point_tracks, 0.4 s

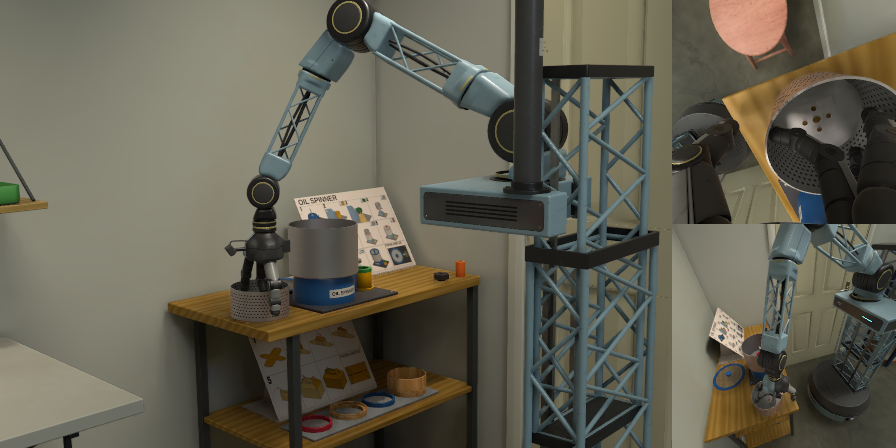R -176 193 2180, 1 99 15, -36 -14 92, 41, tips 0 -74 176, 30 106 170, 0 -9 164, -30 106 170. Camera 569, -2 -99 -15
0: (264.1, 252.7, 2.162)
1: (268.8, 302.2, 2.152)
2: (261.9, 296.8, 2.208)
3: (0.000, -0.074, 0.176)
4: (0.030, 0.106, 0.170)
5: (0.000, -0.009, 0.164)
6: (-0.030, 0.106, 0.170)

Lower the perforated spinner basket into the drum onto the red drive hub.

0: (264.0, 251.2, 2.161)
1: (267.8, 300.0, 2.158)
2: (262.5, 295.9, 2.201)
3: (0.000, -0.073, 0.176)
4: (0.030, 0.116, 0.164)
5: (0.000, -0.019, 0.157)
6: (-0.030, 0.115, 0.165)
